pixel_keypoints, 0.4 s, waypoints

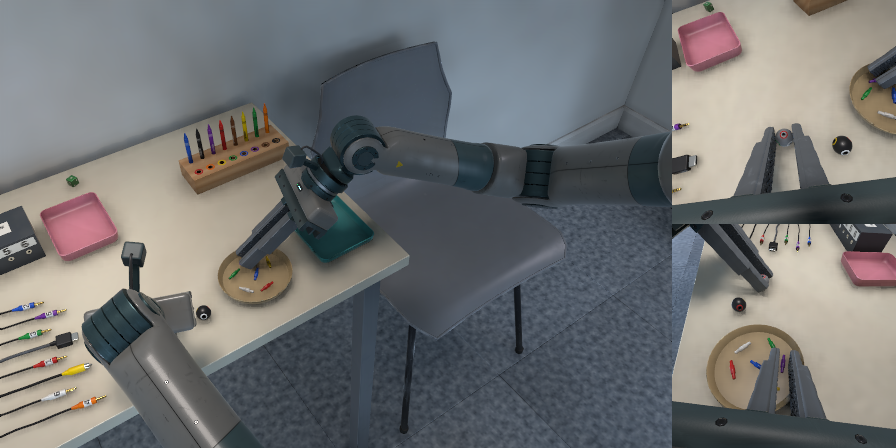R -144 52 988, -69 66 30, -35 -67 66, 13. L -272 131 916, -16 6 99, 97 -17 17, 22. Camera 1519, 0 -70 -71

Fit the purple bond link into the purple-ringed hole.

R460473500413552505410540496 L309638501328625498314629502
